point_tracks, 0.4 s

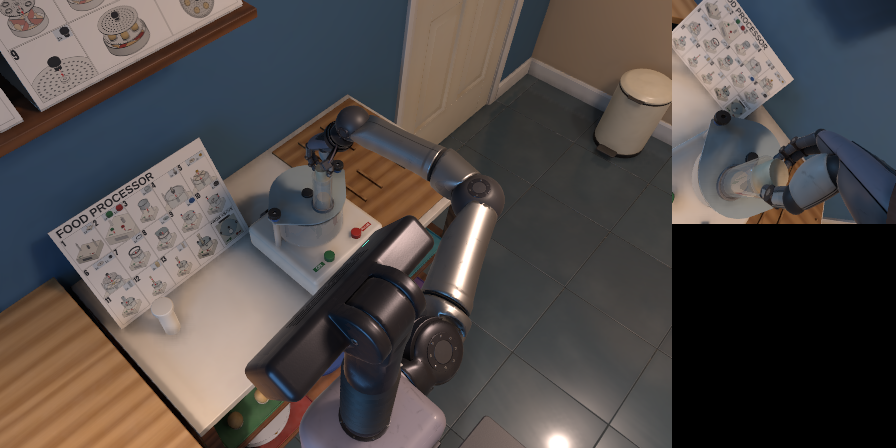R -33 -127 1271, 7 64 77, -73 -50 48, 26, tips 12 17 104, 20 57 105, 5 55 105, -8 36 47. Base. Camera 1257, 0 -61 -80
0: (315.6, 127.4, 1.179)
1: (327.8, 172.2, 1.260)
2: (313.5, 163.2, 1.282)
3: (0.012, 0.017, 0.104)
4: (0.020, 0.057, 0.105)
5: (0.005, 0.055, 0.105)
6: (-0.008, 0.036, 0.047)
base: (0.000, 0.000, 0.000)

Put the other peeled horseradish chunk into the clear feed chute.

0: (315.4, 126.9, 1.179)
1: (328.7, 172.5, 1.258)
2: (312.2, 162.1, 1.283)
3: (0.012, 0.013, 0.104)
4: (0.020, 0.061, 0.105)
5: (0.005, 0.059, 0.106)
